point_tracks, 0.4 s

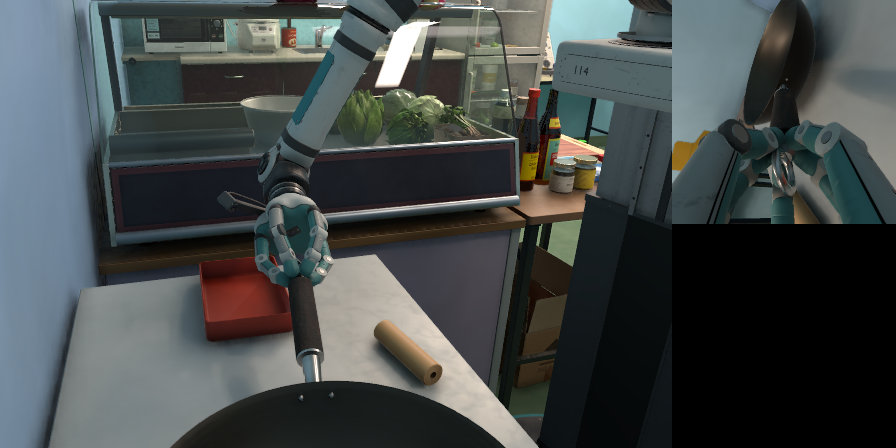R -50 67 762, 14 61 -78, 45 66 60, 14, tips 0 -13 146, 13 -3 146, 9 13 146, -10 12 147, -13 -5 146. Base. Camera 480, 2 -92 -38
0: (289.3, 218.8, 0.856)
1: (290.5, 265.8, 0.752)
2: (302.9, 281.4, 0.773)
3: (0.000, -0.013, 0.146)
4: (0.013, -0.003, 0.146)
5: (0.009, 0.013, 0.146)
6: (-0.010, 0.012, 0.147)
7: (-0.013, -0.005, 0.146)
base: (0.000, 0.000, 0.000)

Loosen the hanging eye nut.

0: (290.3, 218.3, 0.856)
1: (300.4, 267.9, 0.758)
2: (295.3, 278.7, 0.768)
3: (0.000, -0.004, 0.141)
4: (-0.001, -0.002, 0.138)
5: (0.003, 0.000, 0.139)
6: (0.002, 0.002, 0.139)
7: (-0.002, 0.004, 0.139)
